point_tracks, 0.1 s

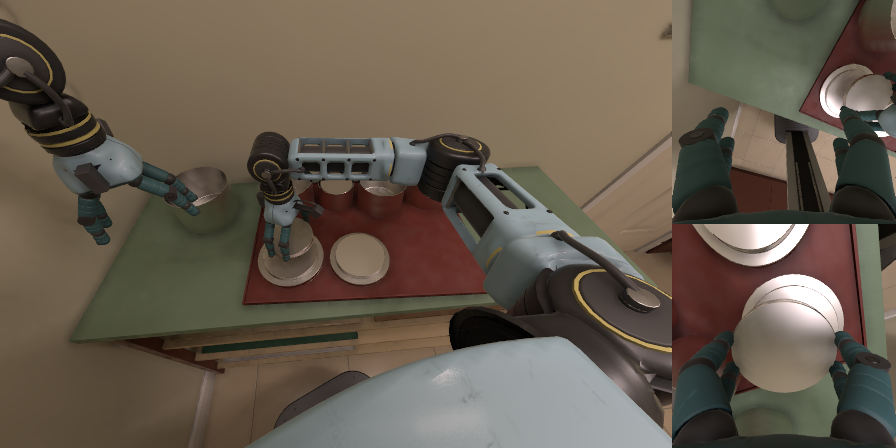R -113 25 573, -1 62 78, -31 75 -59, 102, tips 20 -59 132, 19 60 132, -19 60 132, -19 -60 132. L -310 -15 388, 0 62 78, 89 -35 28, 112, tips 19 66 131, 19 -66 131, -19 -66 131, -19 66 131. Base. Camera 565, 0 -62 -78
0: (279.9, 198.8, 0.479)
1: (298.6, 215.0, 0.610)
2: (277.4, 253.7, 0.537)
3: (0.020, -0.059, 0.132)
4: (0.019, 0.060, 0.132)
5: (-0.019, 0.060, 0.132)
6: (-0.019, -0.060, 0.132)
10: (88.1, 151.6, 0.294)
11: (190.1, 201.2, 0.407)
12: (101.1, 228.2, 0.370)
13: (0.019, 0.066, 0.131)
14: (0.019, -0.066, 0.131)
15: (-0.019, -0.066, 0.131)
16: (-0.019, 0.066, 0.131)
base: (0.000, 0.000, 0.000)

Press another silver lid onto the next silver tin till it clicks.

0: (290.9, 170.4, 0.470)
1: (305.9, 194.6, 0.597)
2: (287.9, 226.7, 0.533)
3: (0.019, -0.028, 0.134)
4: (0.019, 0.010, 0.131)
5: (-0.019, 0.011, 0.131)
6: (-0.019, -0.010, 0.131)
10: (88.3, 151.5, 0.295)
11: (190.2, 201.2, 0.407)
12: (101.1, 228.1, 0.370)
